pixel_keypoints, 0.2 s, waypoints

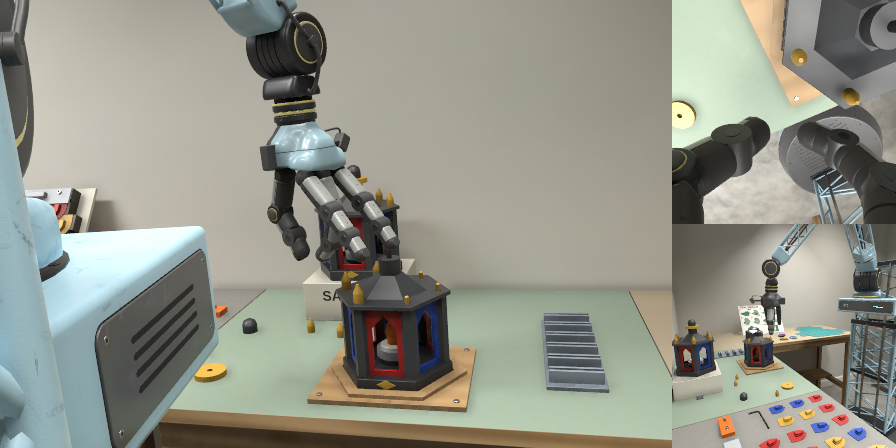R -35 32 919, 11 97 19, 72 5 -70, 20, tips 0 -23 175, 30 122 159, 0 21 178, -30 122 160. Camera 423, -8 -98 -20

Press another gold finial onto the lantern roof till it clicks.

R433423539433541539455544539t500499500i500503498m500500500r500503498
